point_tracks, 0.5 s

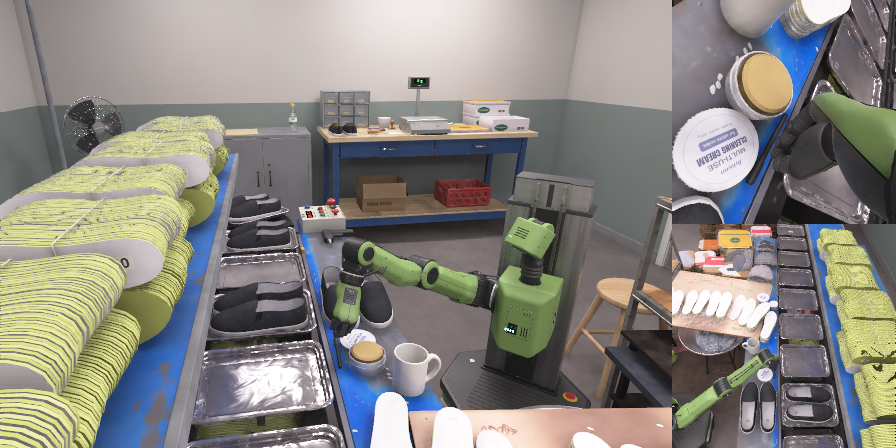R 9 284 1150, -33 75 57, 0 61 -79, 0, tips 15 42 124, 24 52 126, 6 51 125, -10 41 61. Camera 1402, 0 -94 -35
0: (354.4, 300.5, 1.082)
1: (338.4, 326.7, 1.158)
2: (338.4, 332.8, 1.143)
3: (0.015, 0.042, 0.124)
4: (0.024, 0.052, 0.126)
5: (0.006, 0.051, 0.125)
6: (-0.010, 0.041, 0.061)

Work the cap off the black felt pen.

0: (351.9, 314.8, 1.086)
1: (337.1, 337.4, 1.169)
2: (337.4, 345.9, 1.149)
3: (0.015, 0.036, 0.124)
4: (0.024, 0.057, 0.125)
5: (0.006, 0.058, 0.125)
6: (-0.010, 0.040, 0.066)
